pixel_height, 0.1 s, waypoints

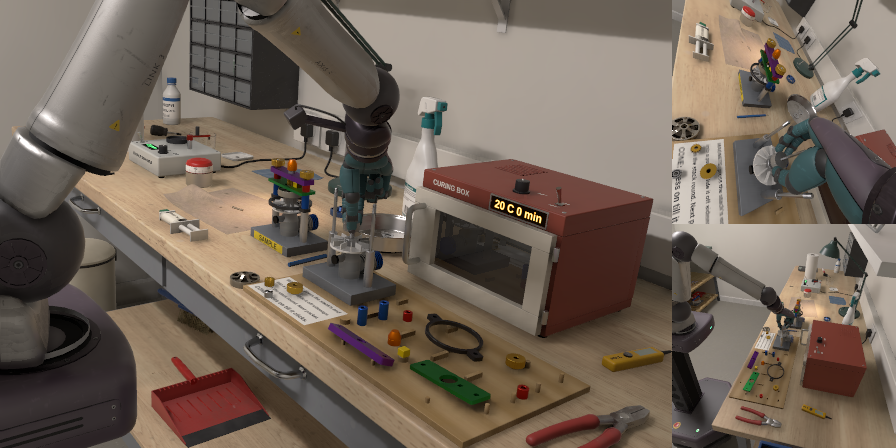R 48 336 1056, 1 100 -1, 7 1 100, 18, tips 15 29 124, 24 63 125, 6 62 125, -10 43 56, -22 42 51. Base. Camera 456, 2 31 95, 100 -7 0

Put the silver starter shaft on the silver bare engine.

R352223115501500501485t502510498i498495498m500495498r500500500l501499500 B500501500
